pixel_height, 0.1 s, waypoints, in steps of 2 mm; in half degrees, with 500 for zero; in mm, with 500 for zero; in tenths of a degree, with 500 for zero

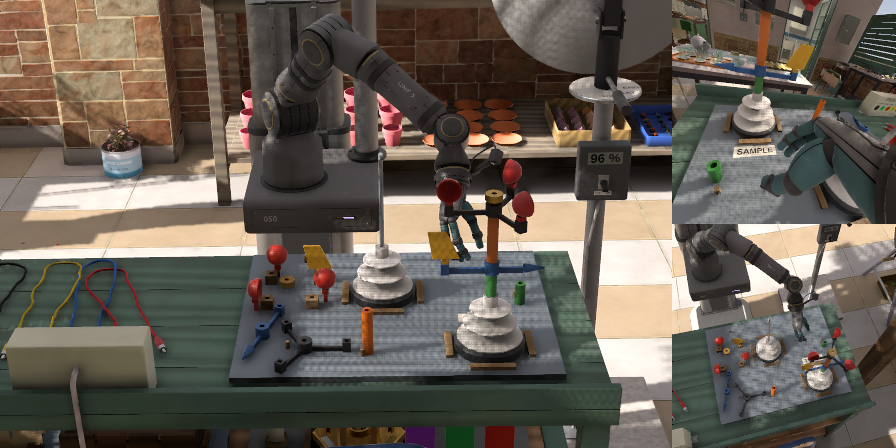R 208 927 1745, 41 87 -28, -59 2 -80, 38, tips 13 14 105, 18 64 106, 3 65 105. Base. Camera 1891, -1 45 89, 100 3 0

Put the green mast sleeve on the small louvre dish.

R501270466497482498501t500500500i500500500m501500500 B500500500
